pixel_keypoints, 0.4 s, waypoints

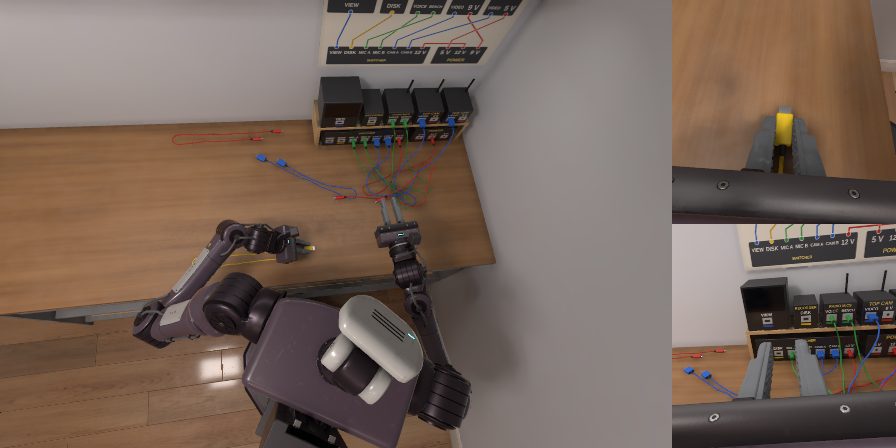R 146 -59 987, -20 -91 37, 97 -14 17, 20. L -97 79 1165, 61 17 77, 13 94 -31, 15. Base. Camera 1149, 12 -32 -94

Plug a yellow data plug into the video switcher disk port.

R562526499544468500558466500 L445521466472528474471519470 B500500500
